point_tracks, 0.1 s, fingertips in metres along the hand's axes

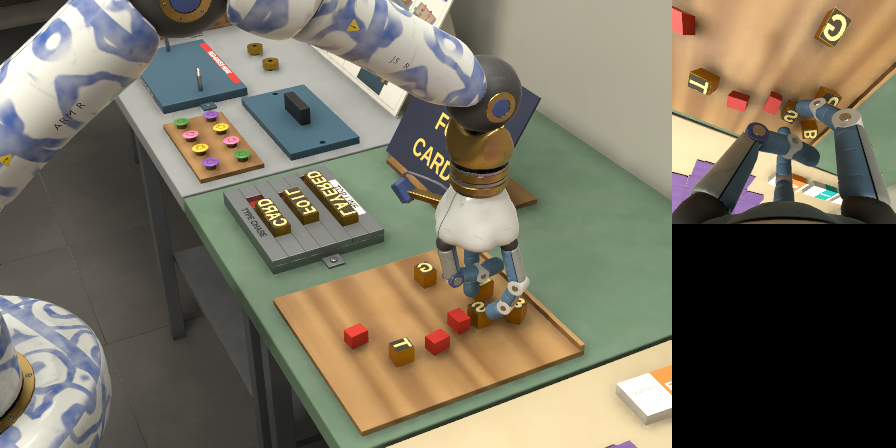R 152 84 1054, 4 84 55, 90 -27 34, 36, tips 0 29 103, 21 12 147, -21 12 147. Base. Camera 689, -4 -84 -54
0: (476.2, 207.0, 0.988)
1: (450.2, 305.7, 1.044)
2: (492.9, 291.1, 1.063)
3 thumb: (0.000, 0.029, 0.103)
4 index: (0.021, 0.012, 0.147)
5 middle: (-0.021, 0.012, 0.147)
base: (0.000, 0.000, 0.000)

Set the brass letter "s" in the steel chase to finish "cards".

0: (475.9, 213.7, 0.993)
1: (450.0, 311.6, 1.049)
2: (492.6, 296.9, 1.068)
3 thumb: (0.000, 0.028, 0.102)
4 index: (0.021, 0.012, 0.146)
5 middle: (-0.022, 0.013, 0.147)
